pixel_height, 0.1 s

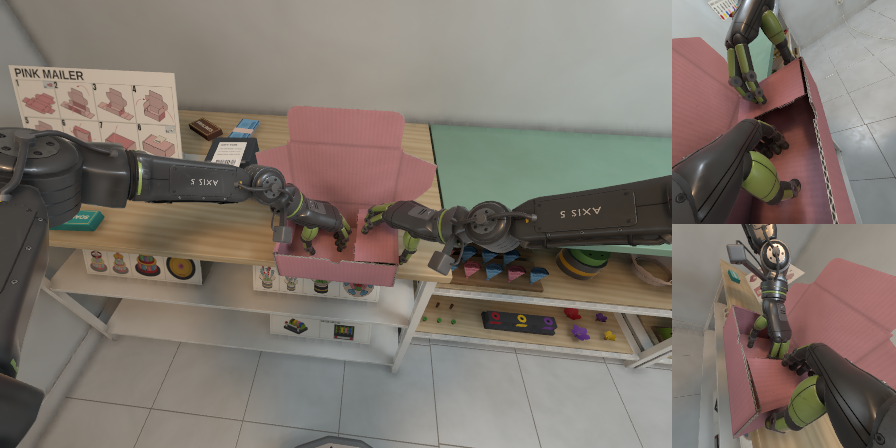R 97 498 393, -28 95 15, -68 -31 67, 76, tips 11 3 125, 21 93 127, 4 95 125, -12 92 122, -28 93 108. L -24 557 429, 1 100 0, -97 1 -24, 47, tips 15 -16 124, 21 -78 126, 4 -78 125, -13 -78 121, -27 -80 109. Base. Head 7 48. Camera 575, 0 74 67, 100 0 0

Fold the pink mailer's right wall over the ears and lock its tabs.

R382245065491494485485t504505501i500500500m500500500r500500500l500500500 L324251005499501500498t500497500i500500500m500500500r500500500l500500500 B500500500
